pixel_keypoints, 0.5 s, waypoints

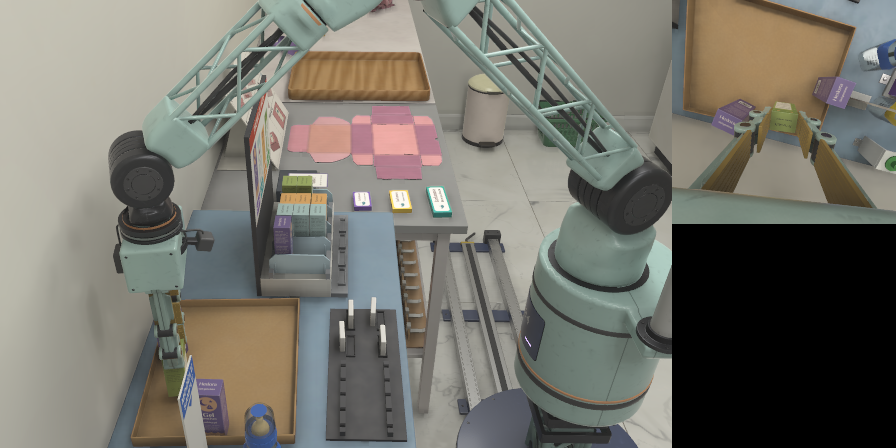R -273 203 1099, 0 83 56, 13 56 -82, 44. Camera 914, 0 -83 -56

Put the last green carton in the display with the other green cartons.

R383504511391575509390607513
